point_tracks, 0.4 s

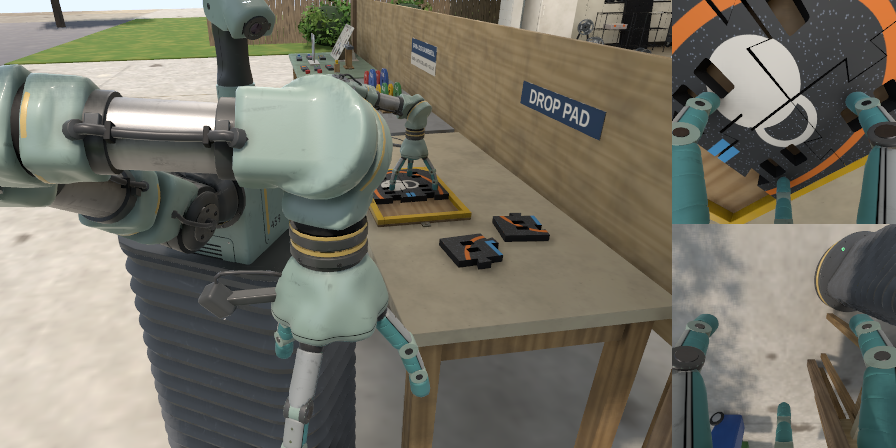R -3 155 449, 2 89 45, 37 -42 83, 142, tips 0 -82 147, 71 41 147, -71 41 147. L 251 -140 1618, 2 89 45, 2 -45 89, 142, tips 0 78 147, 68 -41 146, -68 -40 147. Base. Camera 1498, -2 -89 -45
0: (329.0, 282.6, 0.394)
1: (292.4, 466.5, 0.382)
2: (361.0, 337.8, 0.516)
3: (0.000, -0.082, 0.147)
4: (0.071, 0.041, 0.147)
5: (-0.071, 0.041, 0.147)
10: (413.2, 145.6, 1.563)
11: (408.5, 171.7, 1.690)
12: (414.3, 190.4, 1.545)
13: (0.000, 0.078, 0.147)
14: (0.068, -0.041, 0.146)
15: (-0.068, -0.040, 0.147)
base: (0.000, 0.000, 0.000)

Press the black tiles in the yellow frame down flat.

0: (329.7, 281.6, 0.395)
1: (293.2, 465.1, 0.382)
2: (361.6, 336.9, 0.516)
10: (413.0, 146.0, 1.567)
11: (408.3, 172.9, 1.686)
12: (413.6, 189.6, 1.556)
13: (0.000, 0.076, 0.147)
14: (0.065, -0.037, 0.148)
15: (-0.067, -0.038, 0.147)
